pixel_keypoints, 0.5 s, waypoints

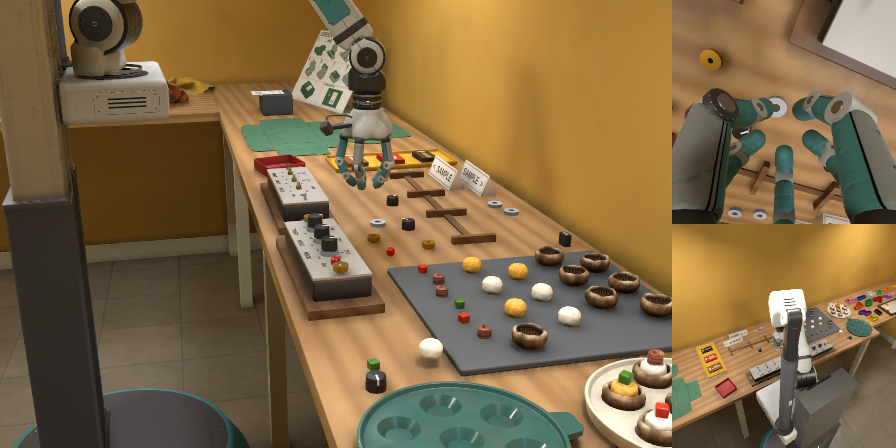R 63 -93 1583, 0 95 31, 35 -30 89, 37, tips 0 -28 147, 25 -8 147, 15 21 147, -15 21 147, -25 -8 147. Base. Camera 528, -1 -95 -32

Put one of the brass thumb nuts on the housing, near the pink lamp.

R581378433578474435580463435t500501500i500500499m500500499r500500499l500500499 B500500500
